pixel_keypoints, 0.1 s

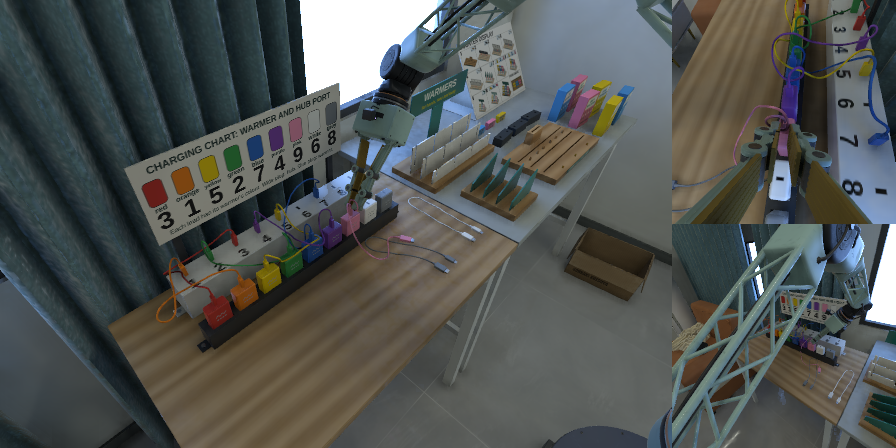R 50 -61 985, -33 93 15, -68 -34 64, 12. Camera 744, -2 -75 -66

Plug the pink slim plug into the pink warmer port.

R535395499522466503515461498
